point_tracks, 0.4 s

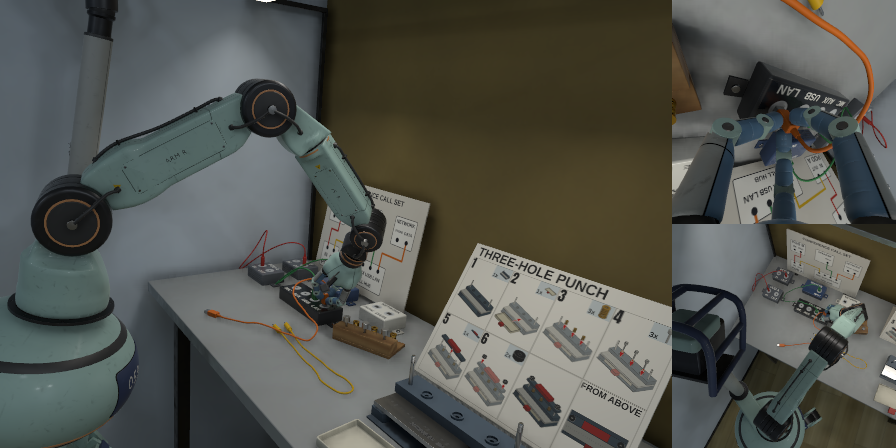R -21 180 1274, -36 67 65, -42 -74 53, 11, tips 0 -10 145, 14 7 146, -13 7 146. Base. Camera 539, 7 -97 -23
0: (344.6, 265.8, 1.196)
1: (329.1, 300.6, 1.265)
2: (323.9, 290.3, 1.282)
3: (0.000, -0.010, 0.145)
4: (0.014, 0.007, 0.146)
5: (-0.013, 0.007, 0.146)
base: (0.000, 0.000, 0.000)

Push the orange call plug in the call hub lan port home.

0: (344.1, 261.2, 1.196)
1: (329.0, 296.8, 1.264)
2: (323.2, 285.3, 1.283)
3: (0.000, -0.015, 0.146)
4: (0.014, 0.008, 0.146)
5: (-0.014, 0.008, 0.146)
